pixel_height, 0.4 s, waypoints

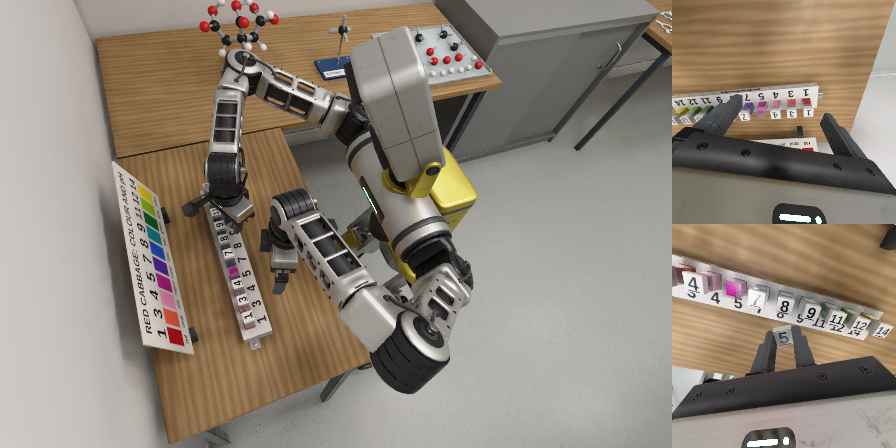R -141 824 495, 0 100 1, -77 0 64, 23. L -23 752 364, -11 99 0, 6 1 -100, 110. Base. Camera 950, 11 84 53, 99 -13 0

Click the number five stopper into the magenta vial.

R231259109499551500490 L300293193502464488501 B500500500
